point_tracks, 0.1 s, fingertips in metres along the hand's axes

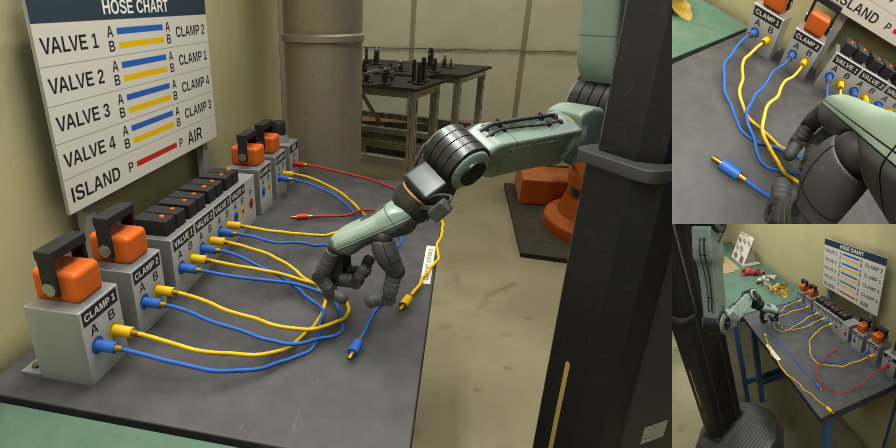R 31 122 793, -4 97 24, -97 -10 22, 12, tips 22 34 129, 24 78 131, 8 52 90, -13 49 80. Base. Camera 462, 0 -92 -39
0: (360.1, 227.0, 0.764)
1: (366.1, 306.1, 0.790)
2: (345.2, 303.3, 0.797)
3 thumb: (0.022, 0.034, 0.129)
4 index: (0.024, 0.078, 0.131)
5 middle: (0.008, 0.052, 0.090)
6 ring: (-0.013, 0.049, 0.080)
base: (0.000, 0.000, 0.000)

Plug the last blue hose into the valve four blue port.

0: (362.6, 235.7, 0.751)
1: (369.9, 316.2, 0.775)
2: (348.1, 313.8, 0.781)
4 index: (0.024, 0.078, 0.130)
6 ring: (-0.013, 0.048, 0.079)
